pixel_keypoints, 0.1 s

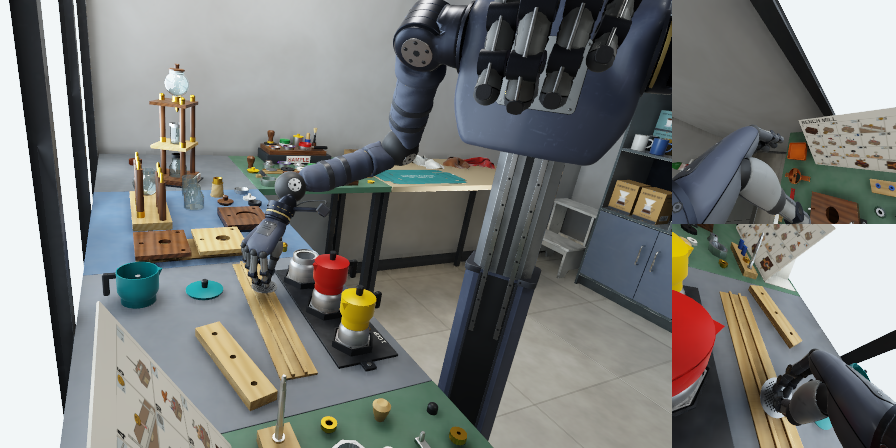R -161 127 1000, -11 93 35, -45 27 -85, 3, tips 15 36 124, 24 54 126, 6 55 125, -10 40 61, -21 39 55. L 117 -90 285, -11 93 35, 49 -25 83, 96, tips 15 12 123, 21 -106 124, 4 -106 125, -13 -107 122, -28 -104 102. Base. Camera 538, 11 -93 -35

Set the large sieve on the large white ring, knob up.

R444482514442554509438558515t501509497i498493497m500496498r500500497l500500498 L734073501 B500500500
